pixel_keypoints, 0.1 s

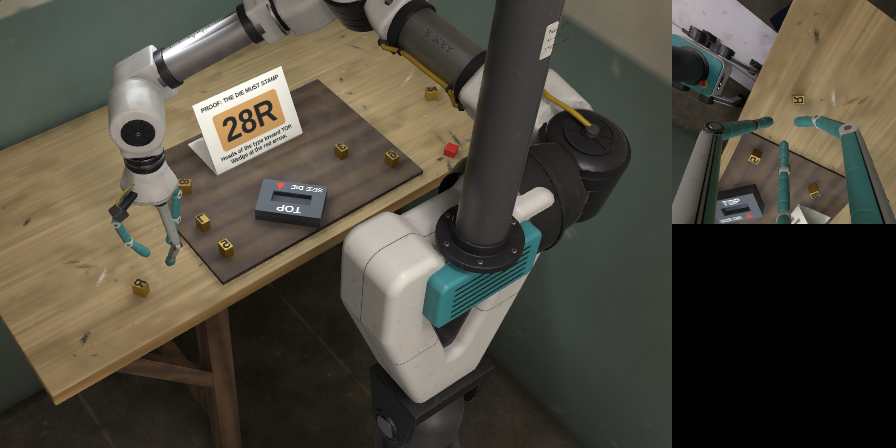R -287 42 1451, -3 66 75, -59 -61 52, 38, tips 0 -26 200, 21 12 200, -22 13 199. Base. Camera 2010, 3 -66 -75

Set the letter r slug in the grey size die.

R295484503314575502296540504t500500500i500500500m501500500 B500500500
